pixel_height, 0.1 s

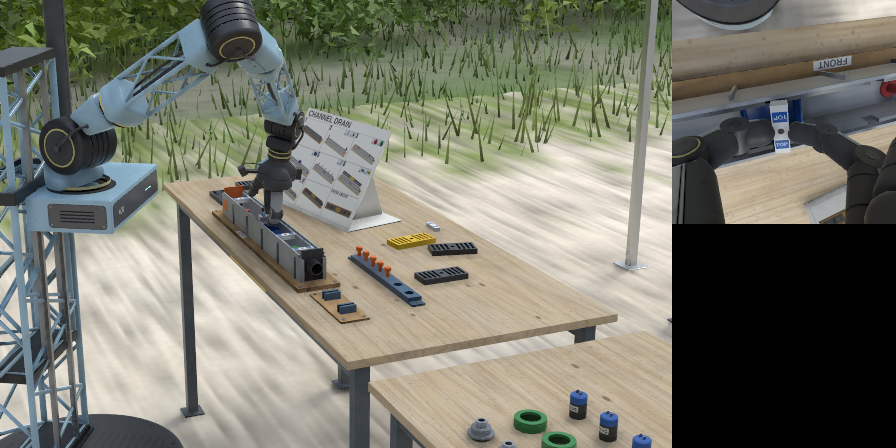R -177 846 2778, -16 97 18, -20 -21 96, 11, tips 0 -21 158, 30 123 158, 0 13 160, -30 126 156. Base. Camera 925, 0 30 96, 100 0 0

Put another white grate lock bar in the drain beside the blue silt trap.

R269219076503500493489t500503499i500501499m500492497r500500500 B500500500
